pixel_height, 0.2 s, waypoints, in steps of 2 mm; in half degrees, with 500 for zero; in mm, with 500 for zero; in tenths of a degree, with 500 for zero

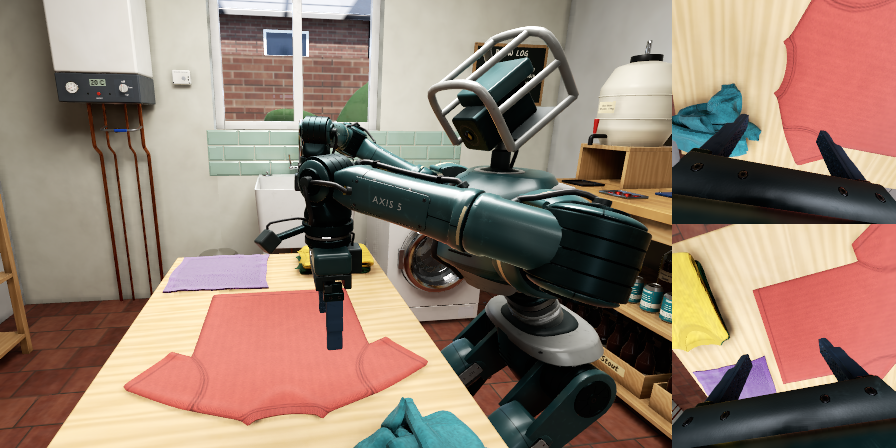R -51 235 886, -5 100 -1, 14 0 -99, 93. L -6 285 525, 2 100 1, -14 0 99, 95. Base. Camera 1230, 0 26 97, 100 -1 0

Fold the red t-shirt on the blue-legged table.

R320229489500499504492 L349314470501499497492 B500500500
